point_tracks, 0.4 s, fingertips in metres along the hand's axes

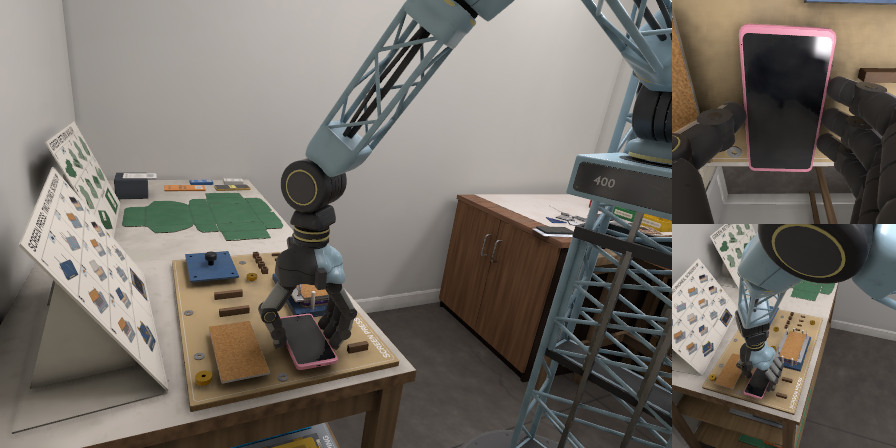R -55 195 735, -8 94 33, 93 -6 37, 70, tips 0 -48 176, 30 46 178, 0 46 178, -30 46 178. Camera 472, 9 -94 -32
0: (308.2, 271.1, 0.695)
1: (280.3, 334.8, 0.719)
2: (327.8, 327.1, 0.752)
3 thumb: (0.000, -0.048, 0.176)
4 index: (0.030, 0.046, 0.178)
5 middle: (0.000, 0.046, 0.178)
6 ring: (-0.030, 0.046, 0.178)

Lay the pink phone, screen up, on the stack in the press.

0: (311.0, 239.8, 0.696)
1: (287.3, 303.9, 0.722)
2: (326.6, 298.6, 0.750)
3 thumb: (0.000, -0.037, 0.175)
4 index: (0.030, 0.039, 0.178)
5 middle: (0.000, 0.040, 0.178)
6 ring: (-0.030, 0.039, 0.178)
